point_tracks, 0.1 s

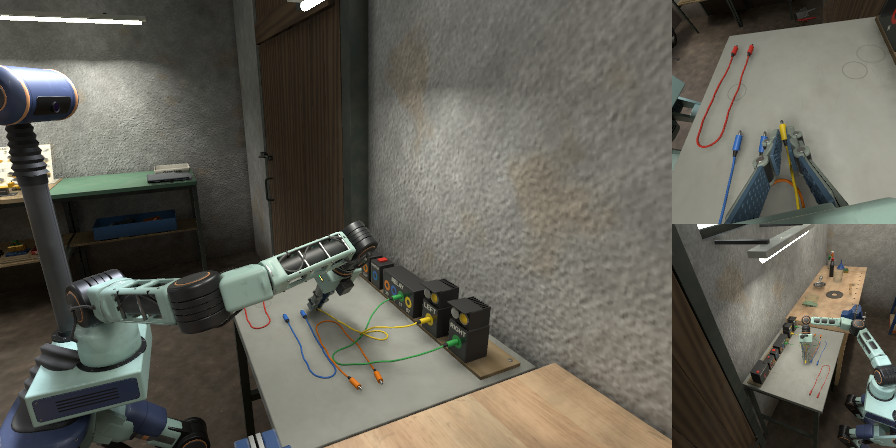R -53 212 1083, -36 62 69, 78 -21 59, 11. Base. Camera 559, -3 -95 -30
0: (331.3, 278.3, 1.000)
1: (310.7, 303.8, 1.074)
2: (319.9, 300.1, 1.092)
base: (0.000, 0.000, 0.000)

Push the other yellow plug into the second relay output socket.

0: (337.2, 268.7, 0.974)
1: (317.7, 294.7, 1.052)
2: (323.9, 292.3, 1.064)
